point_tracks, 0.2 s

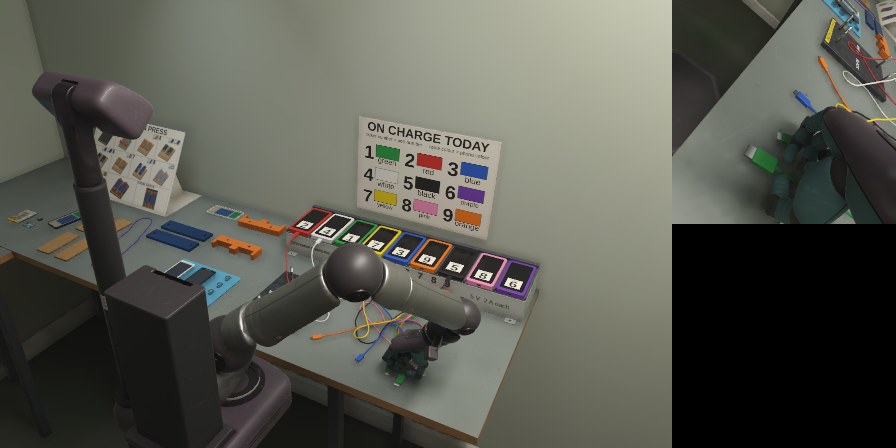R 159 353 1364, -1 87 49, -87 -25 42, 6, tips 18 32 106, 18 62 108, 6 44 74, -10 40 66, -21 39 60. Base. Camera 1802, 0 -87 -49
0: (406.2, 333.5, 1.305)
1: (407.9, 375.1, 1.358)
2: (397.7, 371.2, 1.369)
3: (0.018, 0.032, 0.106)
4: (0.018, 0.062, 0.108)
5: (0.006, 0.044, 0.074)
6: (-0.010, 0.040, 0.066)
7: (-0.021, 0.039, 0.060)
base: (0.000, 0.000, 0.000)

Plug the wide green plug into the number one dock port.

0: (405.6, 335.9, 1.308)
1: (407.7, 377.3, 1.361)
2: (397.6, 373.4, 1.373)
7: (-0.021, 0.039, 0.059)
